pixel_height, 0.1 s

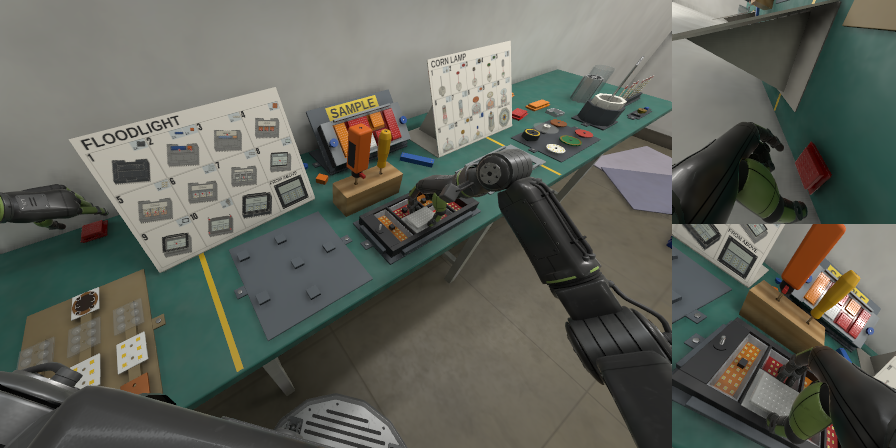R 216 462 447, -4 100 -1, -52 -1 85, 41, tips 15 17 124, 24 72 125, 6 74 125, -10 43 56, -22 42 51. L -619 460 429, -28 83 48, -86 0 -51, 50, tips 15 -2 125, 15 -91 125, 6 -44 75, -10 -40 66, -22 -39 59. Base. Head 12 48. Camera 507, 0 74 67, 100 0 0

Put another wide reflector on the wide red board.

R421217036499500499485t501519496i499494499m500491498r500499500l501500500 L081218047500500500499t500500500i500500500m500500500r500500500l500501500 B500500500
